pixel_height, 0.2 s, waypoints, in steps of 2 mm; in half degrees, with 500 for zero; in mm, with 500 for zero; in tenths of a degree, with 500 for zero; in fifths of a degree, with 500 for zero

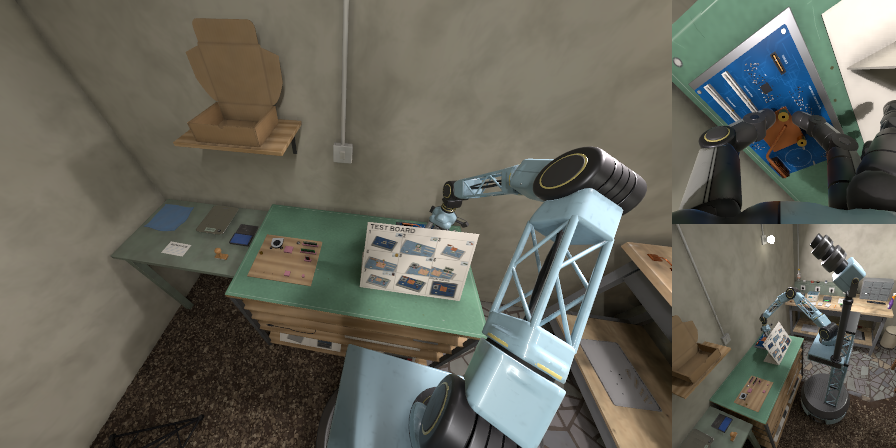R 483 852 698, 0 100 0, -67 0 -74, 21, tips 0 -23 175, 30 125 157, 0 21 178, -30 125 157. Base. Head 15 48. Camera 1741, 0 74 67, 100 0 0

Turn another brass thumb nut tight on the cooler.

R433234443500477501492t500504500m500496500r500500500
